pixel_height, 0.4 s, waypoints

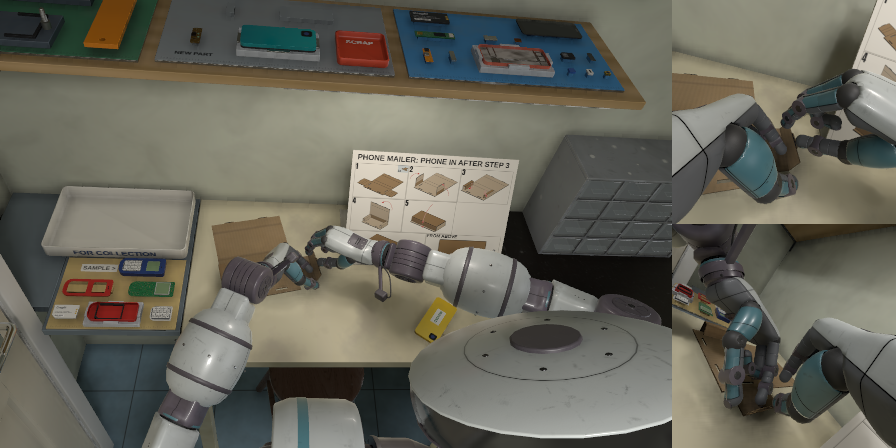R 71 1065 810, -49 82 28, -73 -57 38, 8, tips 20 38 153, 24 78 154, 9 54 93. L 57 1097 772, 71 70 9, 29 -17 -94, 20, tips 21 -30 153, 22 -86 155, 9 -54 92. Base. Camera 1122, 8 75 65, 99 -11 0

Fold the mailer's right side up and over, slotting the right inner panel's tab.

R315255053499500501499t502500500i500500500m500500500 L309276020497501500507t500500500i495486501m500500499 B500500501
